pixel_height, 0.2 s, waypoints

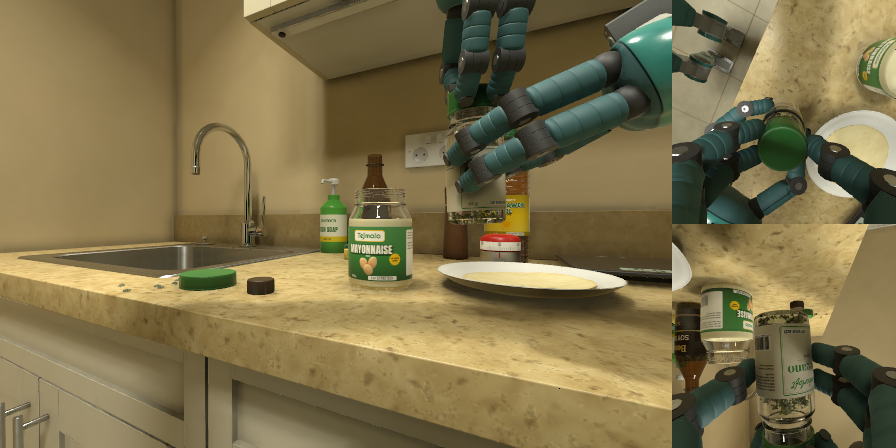R 116 -41 255, -72 40 57, -62 0 -78, 35, tips 0 -26 145, 12 26 146, -12 26 146. L 109 -101 259, 0 100 -1, 6 1 100, 29, tips 0 24 145, 12 -22 146, -12 -23 146. Camera 87, 0 1 100, 100 0 0

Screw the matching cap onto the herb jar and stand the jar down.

R480166129500500500485t500530488i500477492m500478493 L471095187500555500485t500473489i500523491m500521492
